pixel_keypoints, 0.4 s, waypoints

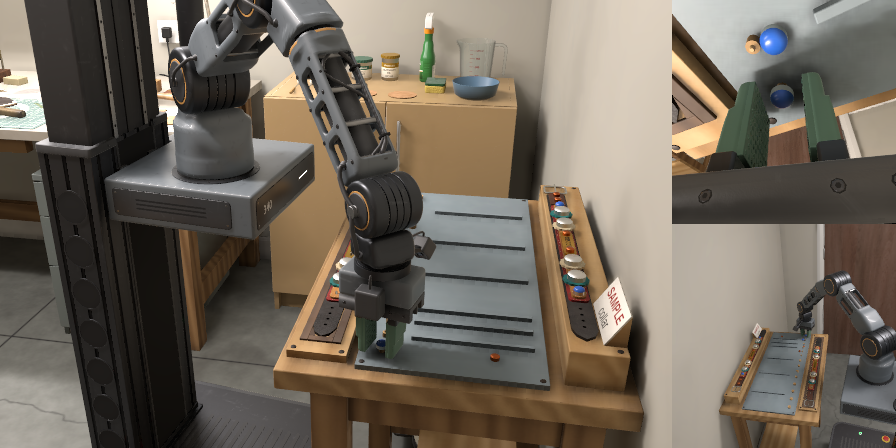R 58 149 915, 1 91 40, 90 17 -41, 27. Base. Camera 528, -1 -91 -41

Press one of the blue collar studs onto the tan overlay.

R545546500534668496553674505 B500500500
